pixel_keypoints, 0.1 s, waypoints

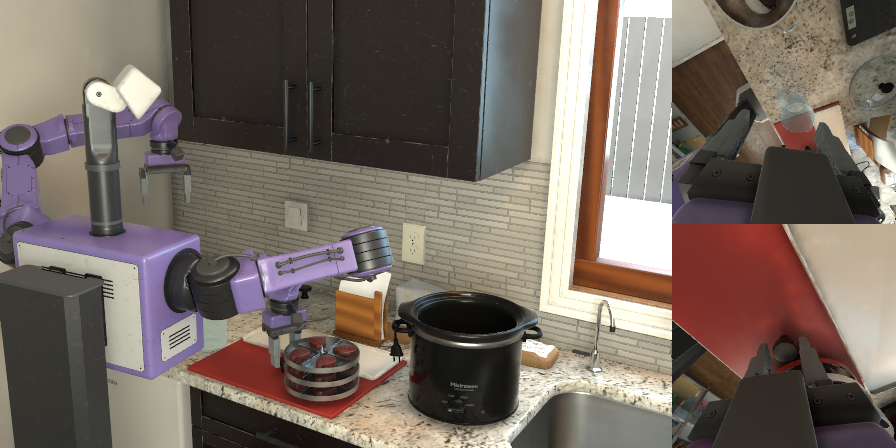R -120 317 1911, 0 96 27, 84 -15 52, 42. L -430 -62 2057, -1 96 27, 92 -10 38, 94. Base. Camera 1780, 1 -96 -27

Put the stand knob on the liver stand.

R448630500437705500460696500 L329393500
